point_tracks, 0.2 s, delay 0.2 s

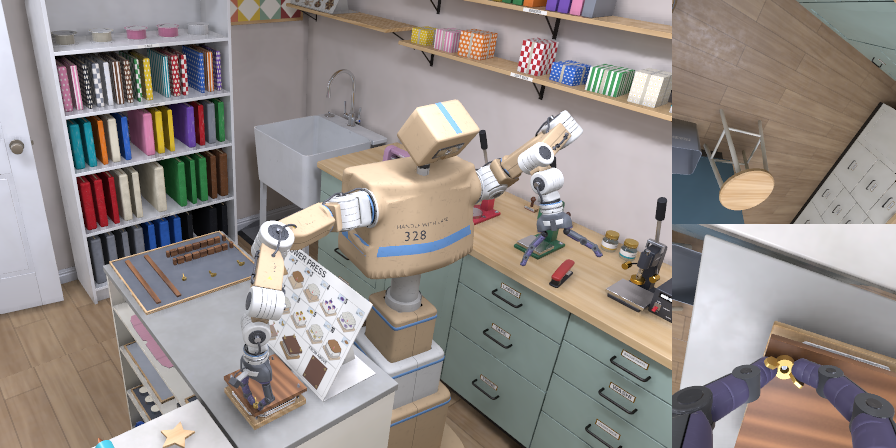R -199 447 1450, -6 88 48, -80 -32 50, 10, tips 0 -13 146, 0 13 146. L 632 110 1628, 22 96 15, 90 -14 -41, 126, tips 0 101 127, 0 -100 130. Base. Camera 2031, 5 -88 -48
0: (255.1, 365.0, 1.393)
1: (259.8, 404.2, 1.442)
2: (251.2, 398.6, 1.457)
3: (0.000, -0.013, 0.146)
4: (0.000, 0.013, 0.146)
10: (552.8, 220.8, 1.610)
11: (587.7, 259.1, 1.598)
12: (532.6, 264.8, 1.658)
13: (0.000, 0.101, 0.127)
14: (0.000, -0.100, 0.130)
base: (0.000, 0.000, 0.000)

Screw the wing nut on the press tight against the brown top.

0: (254.8, 365.0, 1.392)
1: (254.9, 404.3, 1.441)
2: (256.0, 398.3, 1.458)
3: (0.000, 0.004, 0.137)
4: (0.000, -0.012, 0.133)
10: (552.9, 220.8, 1.610)
11: (587.7, 259.1, 1.598)
12: (532.6, 264.8, 1.658)
13: (0.000, 0.101, 0.126)
14: (0.000, -0.102, 0.129)
